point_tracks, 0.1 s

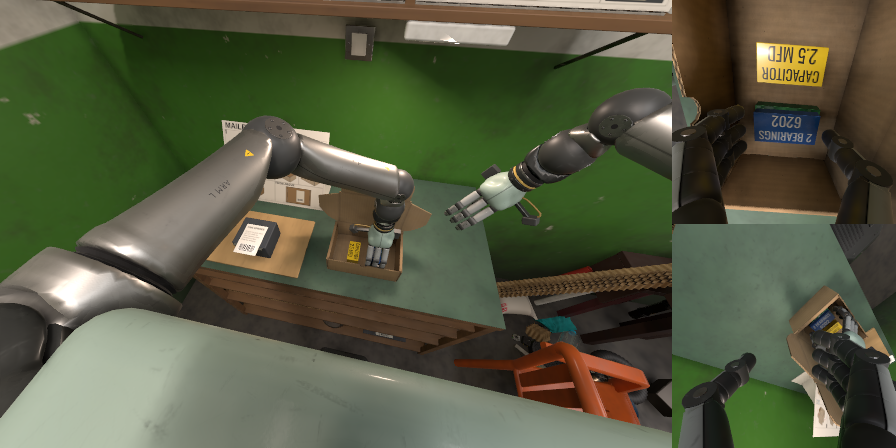R 342 -30 598, -29 42 86, -80 39 -46, 65, tips 0 -42 145, 23 41 147, 0 41 147, -23 41 147. L 136 91 763, 0 59 80, 20 -79 58, 89, tips 0 54 145, 23 -52 147, 0 -52 147, -23 -52 147. Base. Head 11 54. Camera 1528, 0 -58 -82
0: (506.0, 186.7, 0.494)
1: (471.5, 205.9, 0.617)
2: (454.5, 217.8, 0.578)
3: (0.000, -0.042, 0.145)
4: (0.023, 0.041, 0.147)
5: (0.000, 0.041, 0.147)
6: (-0.023, 0.041, 0.147)
10: (380.8, 229.7, 0.666)
11: (376.3, 236.7, 0.795)
12: (373.3, 264.1, 0.731)
13: (0.000, 0.054, 0.145)
14: (0.023, -0.052, 0.147)
15: (0.000, -0.052, 0.147)
16: (-0.023, -0.052, 0.147)
base: (0.000, 0.000, 0.000)
head: (0.200, 0.949)

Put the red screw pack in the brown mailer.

0: (506.0, 186.6, 0.494)
1: (471.5, 205.9, 0.617)
2: (454.5, 217.8, 0.578)
5: (0.000, 0.040, 0.147)
10: (382.6, 221.9, 0.634)
11: (377.6, 230.4, 0.762)
12: (374.5, 258.6, 0.698)
15: (0.000, -0.053, 0.147)
